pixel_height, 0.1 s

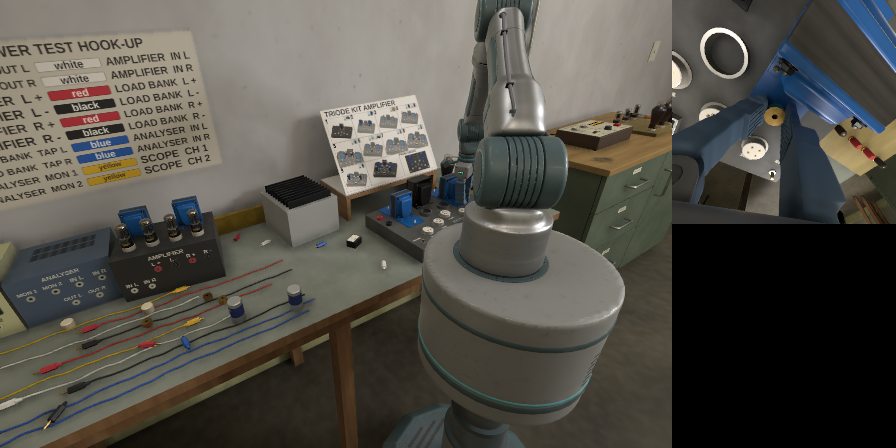R 424 535 1099, 4 100 5, 62 -7 78, 22. Base. Camera 589, -3 49 87, 100 7 0

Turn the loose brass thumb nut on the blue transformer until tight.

R464198053501548499490 B500500500
